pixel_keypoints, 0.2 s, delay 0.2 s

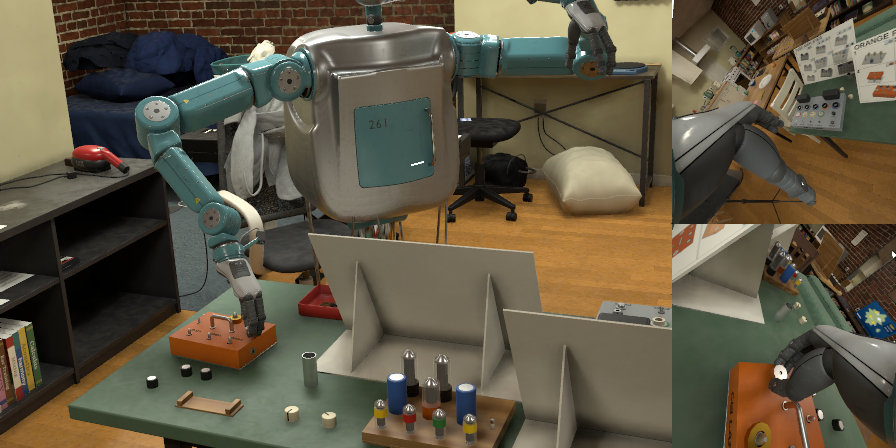R -169 204 1822, 5 95 31, 40 27 -88, 18, tips 15 31 124, 24 64 125, 6 64 125. L 533 -336 1952, 6 95 31, -41 -26 88, 96, tips 15 12 123, 21 -106 124, 4 -106 125. Base. Camera 807, -6 -95 -31

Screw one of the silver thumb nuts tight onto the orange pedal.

R410568500416648496414656503t502510497i499494498m500495498 L749178500 B500500500
